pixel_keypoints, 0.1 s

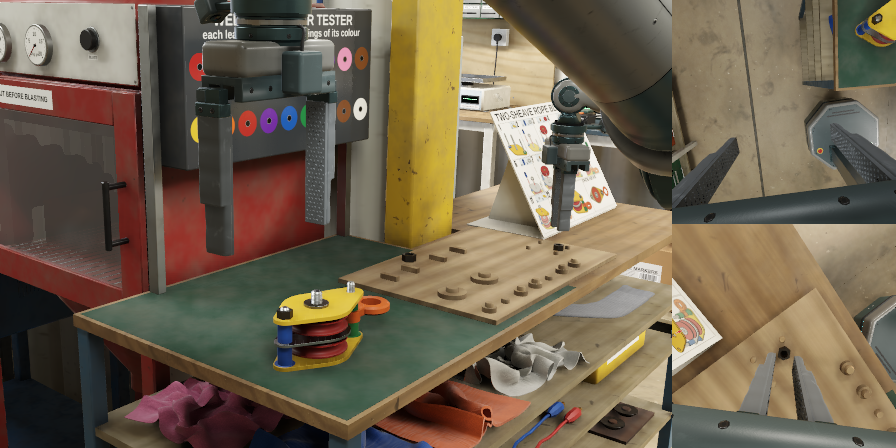R 455 -2 1680, -2 97 25, 11 25 -96, 24. L -59 1 763, -1 97 25, 58 -19 79, 128. Base. Camera 474, 2 -97 -25

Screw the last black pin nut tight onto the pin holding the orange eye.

R727415501717497503726506499 L435304500483478500380524500 B500500500
